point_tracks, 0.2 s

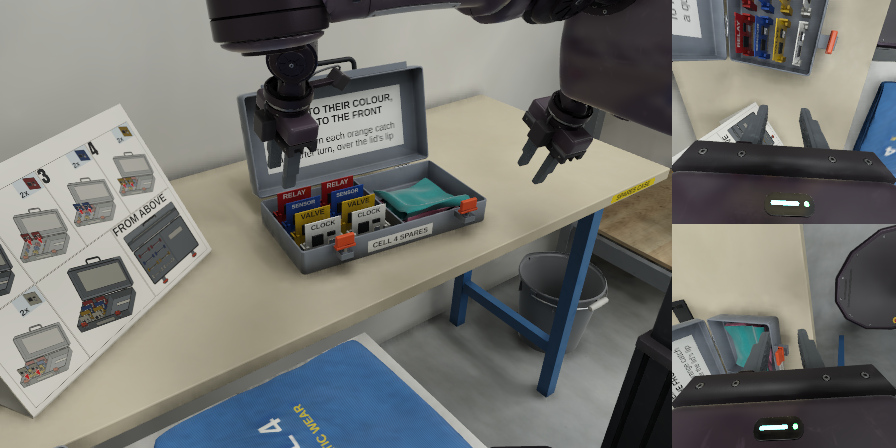R 351 -100 1082, -17 61 78, 42 76 -50, 35. L -85 -84 946, -13 70 70, 50 66 -57, 41. Base. Camera 638, 0 -85 -53
0: (562.5, 117.3, 0.989)
1: (522.6, 156.4, 1.096)
2: (540.5, 178.2, 1.069)
10: (286.4, 105.1, 0.862)
11: (289.5, 181.5, 0.929)
12: (272.2, 157.8, 0.963)
base: (0.000, 0.000, 0.000)

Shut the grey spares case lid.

0: (562.8, 116.8, 0.989)
1: (523.0, 156.0, 1.096)
2: (540.8, 177.8, 1.069)
10: (292.8, 87.0, 0.874)
11: (294.3, 162.6, 0.943)
12: (278.4, 141.0, 0.975)
